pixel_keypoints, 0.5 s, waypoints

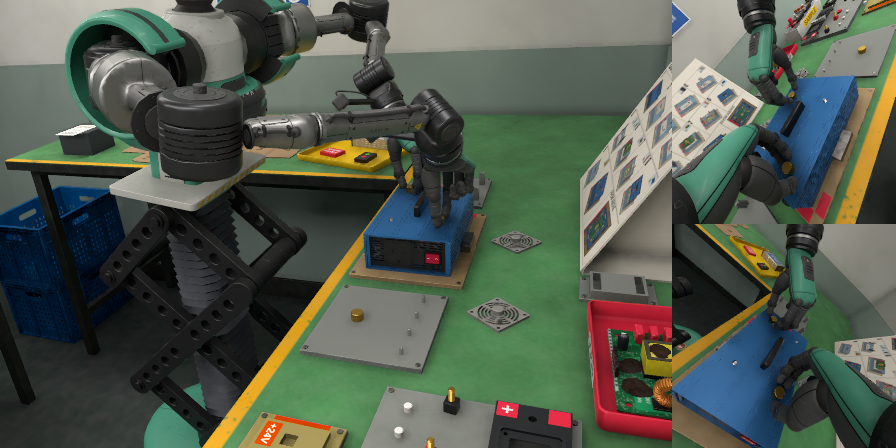R 174 -16 987, 8 91 41, 31 -41 86, 25, tips 15 27 124, 24 66 125, 6 66 125, -10 40 66, -21 39 60. L 144 -77 1135, 10 90 42, -61 -28 74, 25, tips 15 -27 124, 24 -67 126, 6 -67 125, -10 -41 66, -22 -39 60. Base. Camera 492, -8 -91 -41

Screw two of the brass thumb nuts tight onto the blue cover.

R601383500598491506604481492t500506500i500492500m500491500r500500499l500500500 L571350500571438493576442507t500490500i500507500m500510500r500500499l500500500 B500500500
